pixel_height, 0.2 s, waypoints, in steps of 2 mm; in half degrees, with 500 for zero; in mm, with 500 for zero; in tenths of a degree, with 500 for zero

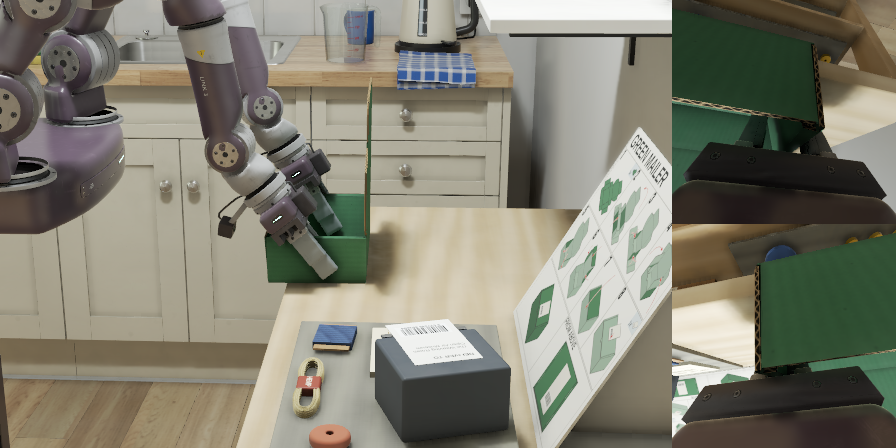R -18 552 1558, 61 79 -3, 5 0 100, 13. L -10 553 1780, 51 86 -2, 4 0 100, 43. Base. Camera 1380, 0 30 95, 100 1 0

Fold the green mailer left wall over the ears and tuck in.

R325267412499500498487 L332220414500499500460 B500500500
